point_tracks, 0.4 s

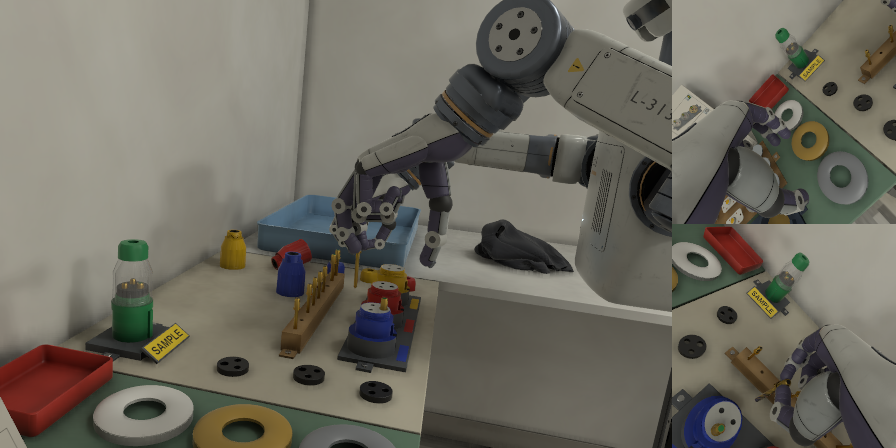R 32 44 893, -16 97 20, -99 -15 -8, 0, tips 17 36 106, 19 55 108, 7 43 66, -9 40 58, -21 40 53. L 57 22 567, -9 97 22, 89 18 -41, 60, tips 15 -9 125, 24 -84 126, 6 -84 126, -10 -40 66, -22 -39 59. Camera 1171, 9 -97 -21
0: (368.4, 176.4, 0.869)
1: (361.6, 251.5, 0.894)
2: (349.3, 249.7, 0.892)
3: (0.017, 0.036, 0.106)
4: (0.019, 0.055, 0.108)
5: (0.007, 0.043, 0.066)
6: (-0.009, 0.040, 0.058)
7: (-0.021, 0.040, 0.053)
10: (405.5, 124.4, 0.541)
11: (429.3, 252.3, 0.551)
12: (355.5, 237.1, 0.584)
13: (0.015, -0.009, 0.125)
14: (0.024, -0.084, 0.126)
15: (0.006, -0.084, 0.126)
16: (-0.010, -0.040, 0.066)
17: (-0.022, -0.039, 0.059)

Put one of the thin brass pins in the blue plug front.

0: (371.7, 176.5, 0.868)
1: (365.2, 251.7, 0.893)
2: (352.8, 250.0, 0.891)
3: (0.018, 0.041, 0.104)
4: (0.020, 0.050, 0.105)
5: (0.007, 0.044, 0.063)
6: (-0.010, 0.042, 0.057)
7: (-0.021, 0.041, 0.051)
10: (405.6, 124.3, 0.541)
11: (429.3, 252.2, 0.551)
12: (355.7, 237.0, 0.584)
13: (0.015, -0.010, 0.125)
14: (0.023, -0.084, 0.125)
